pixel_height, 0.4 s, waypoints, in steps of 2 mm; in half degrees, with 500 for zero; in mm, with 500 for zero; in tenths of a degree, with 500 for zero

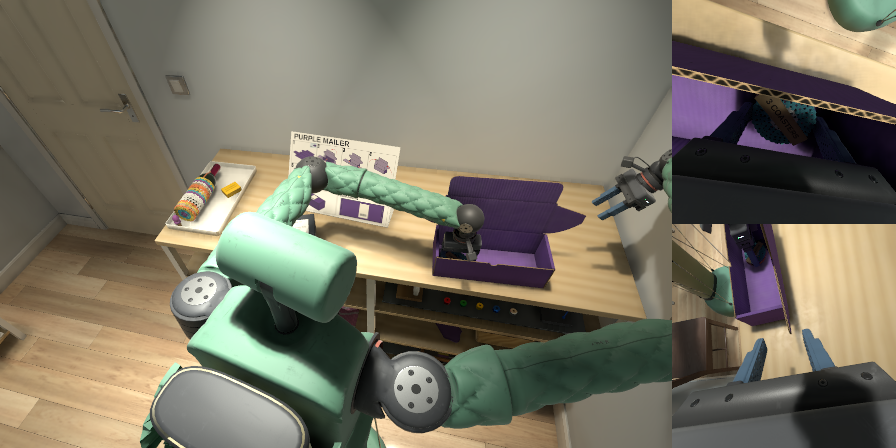R 721 844 787, -57 82 7, 18 3 98, 50. L 338 1060 777, 0 100 0, -98 0 18, 84. Base. Camera 1902, -5 74 68, 100 7 0

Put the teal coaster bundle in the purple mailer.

R599208529500498499500 L455260420500500500515 B500500500
